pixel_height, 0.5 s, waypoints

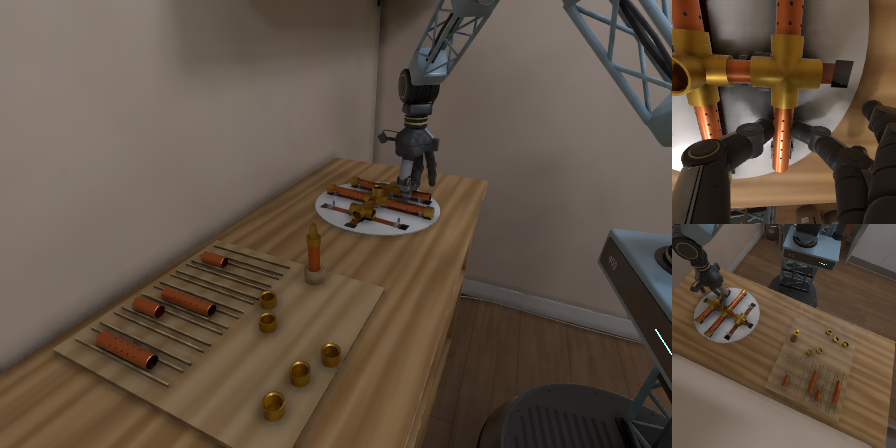R 213 403 971, 3 100 1, 53 -2 85, 16, tips 0 -22 175, 30 94 176, 0 17 177, -30 95 177. Base. Camera 437, 0 47 88, 100 -1 0

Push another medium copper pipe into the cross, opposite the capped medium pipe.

R414189035500500500485t500508497i500500500m500487495r500500500 B500500500
